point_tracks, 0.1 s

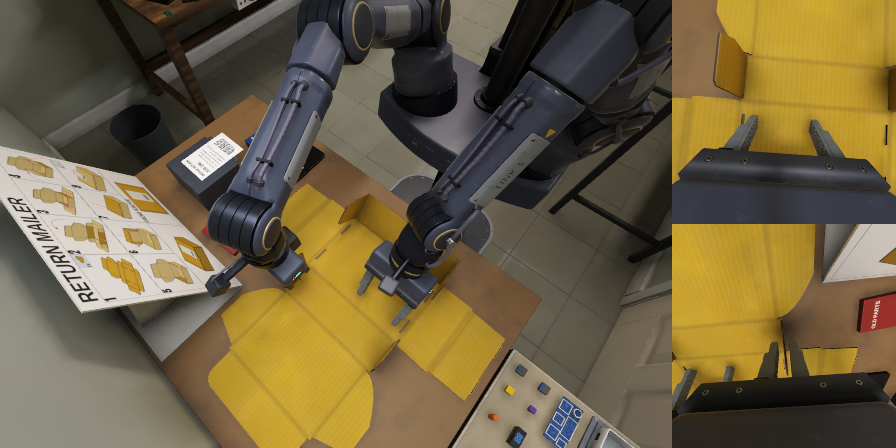R -90 85 613, 10 38 92, -73 -60 33, 15. L 83 151 625, -28 70 66, -73 -60 33, 74. Base. Camera 643, -2 -47 -88
0: (268.3, 248.7, 0.503)
1: (293.2, 274.7, 0.607)
2: (280.3, 262.7, 0.619)
10: (405.1, 263.6, 0.546)
11: (360.1, 286.3, 0.641)
12: (398.5, 319.8, 0.610)
base: (0.000, 0.000, 0.000)

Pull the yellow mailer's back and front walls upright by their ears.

0: (268.1, 248.9, 0.502)
1: (292.5, 274.4, 0.607)
2: (280.7, 263.4, 0.618)
10: (404.2, 265.3, 0.552)
11: (360.0, 287.3, 0.648)
12: (397.9, 320.6, 0.616)
